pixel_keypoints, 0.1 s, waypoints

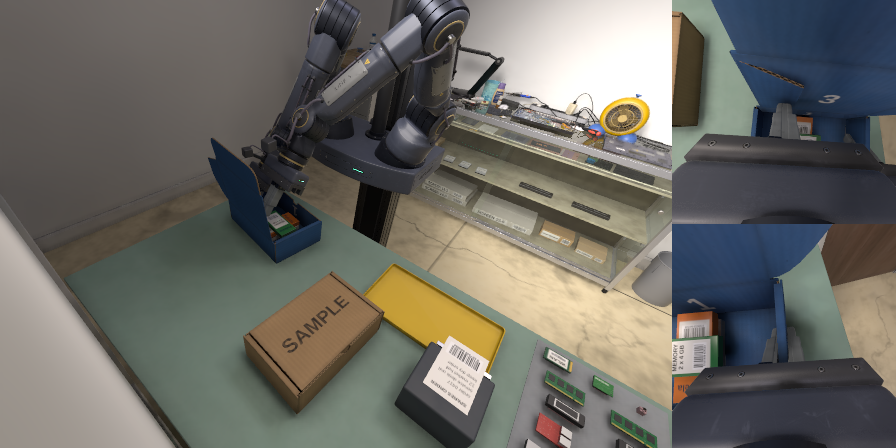R -260 -53 914, -52 84 17, -67 -52 53, 9. L -166 -33 734, -49 85 19, -68 -51 53, 0. Base. Camera 1405, 10 -77 -63

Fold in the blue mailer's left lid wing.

R431423505413477505409472500 L465409524436467535447481516 B500500500
